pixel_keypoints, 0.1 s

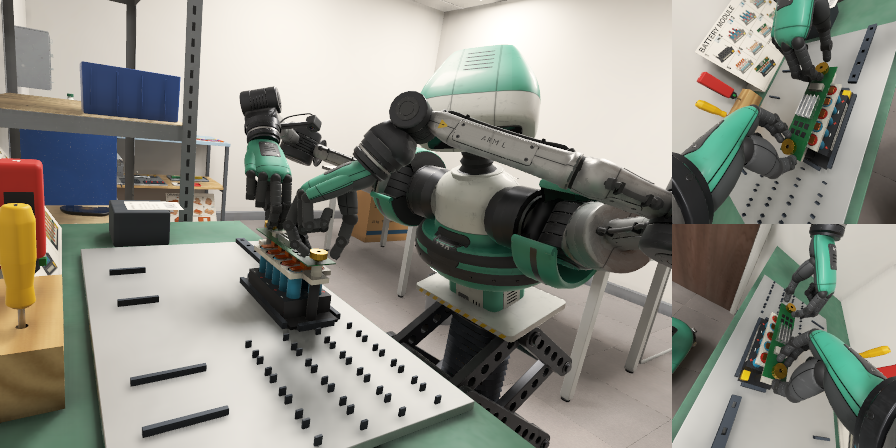R -112 -9 752, -13 96 24, 37 27 -89, 28, tips 14 25 125, 24 68 125, 6 68 125, -10 41 64, -22 40 57. L -23 34 619, -12 97 23, 99 14 -8, 28, tips 15 -25 125, 24 -68 126, 6 -68 126, -10 -40 64, -21 -39 57. Base. Camera 313, 13 -96 -24

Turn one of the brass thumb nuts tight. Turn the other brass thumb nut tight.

R443390500427487494445498505t500500500i500500500m499500500r500500501l500499502 L493411501501534519466533484t500500500i500500500m500500500r500500501l500500502 B500500500
